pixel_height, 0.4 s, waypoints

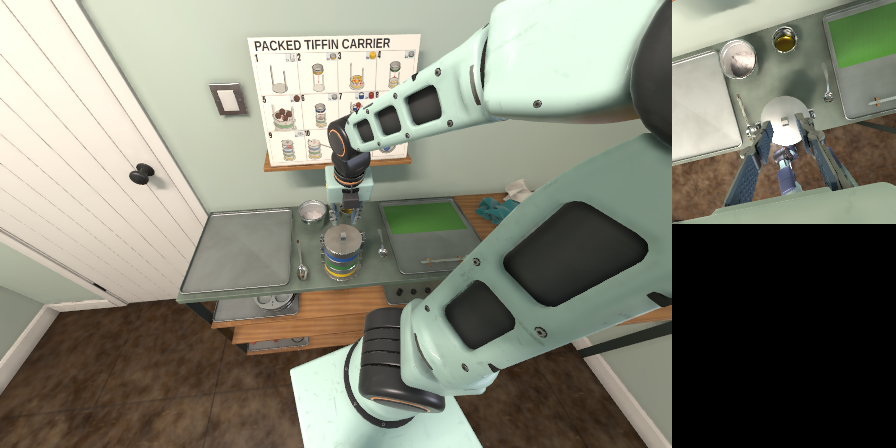R 24 450 427, -2 97 24, 99 -1 10, 41. Base. Head -20 48. Camera 688, 0 74 67, 100 0 0

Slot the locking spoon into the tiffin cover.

R385191278489463465500
